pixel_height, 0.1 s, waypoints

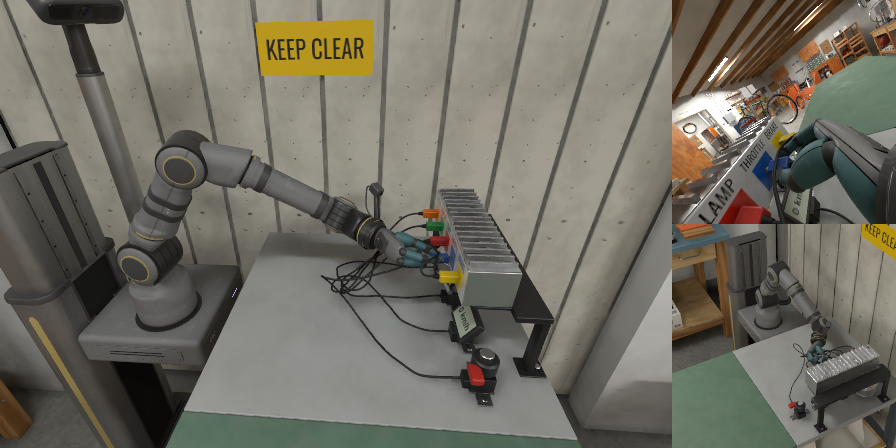R 174 371 526, 98 15 -12, -12 1 -99, 3, tips 7 29 103, 13 52 105, 5 38 53. Base. Camera 536, -1 50 87, 100 2 0

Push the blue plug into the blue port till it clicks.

R439253166500500499497t510533483i506469482m500499500 B500500500
